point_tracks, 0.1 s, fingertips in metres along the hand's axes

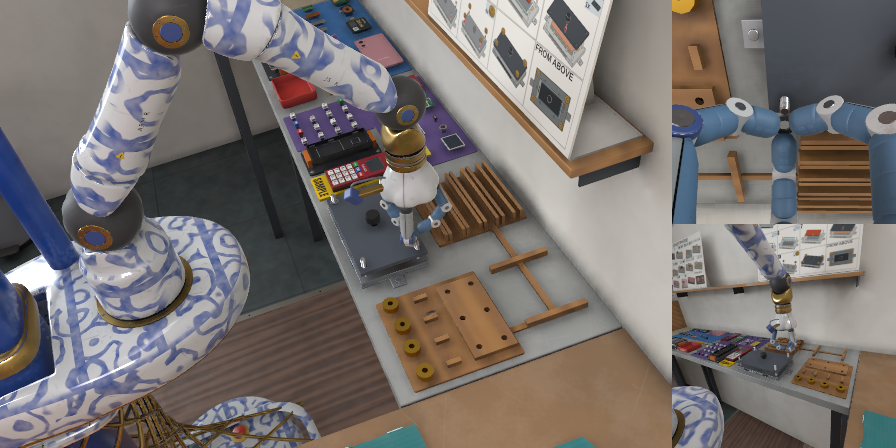R 129 15 1097, 17 73 67, 24 -69 69, 9, tips 0 -12 132, 12 6 133, -11 6 133. Base. Camera 1695, -17 -72 -68
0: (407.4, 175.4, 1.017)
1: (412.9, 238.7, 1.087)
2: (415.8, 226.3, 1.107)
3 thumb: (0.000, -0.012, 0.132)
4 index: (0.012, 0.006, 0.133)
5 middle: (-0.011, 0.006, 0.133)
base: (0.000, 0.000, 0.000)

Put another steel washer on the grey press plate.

0: (408.2, 177.6, 1.021)
1: (414.1, 238.6, 1.094)
2: (416.1, 230.1, 1.108)
3 thumb: (0.000, -0.007, 0.129)
4 index: (0.003, 0.003, 0.127)
5 middle: (-0.003, 0.002, 0.127)
